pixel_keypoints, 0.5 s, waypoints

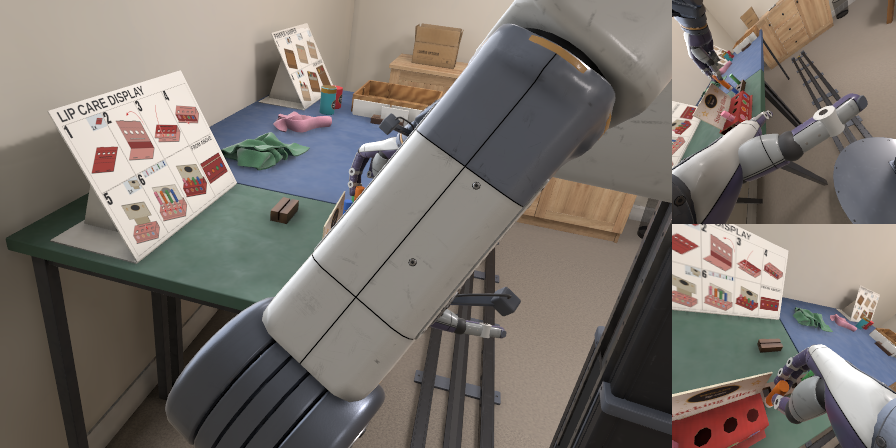R 49 -64 1049, -34 86 37, -55 -51 66, 10, tips 15 32 124, 23 58 126, 6 57 125, -10 41 57, -21 41 52. L 113 194 775, -6 88 46, -9 46 -89, 96, tips 123 -21 42, 27 -144 97, 4 -153 102, -18 -145 97, -39 -123 85. Base. Camera 1350, 10 -88 -46

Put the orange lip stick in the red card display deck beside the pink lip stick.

R541403413520494424515485420t503523490i498487495m500488495r499501499l500500500 L585593500t500500501i500500500m500500499r500499499 B500500500
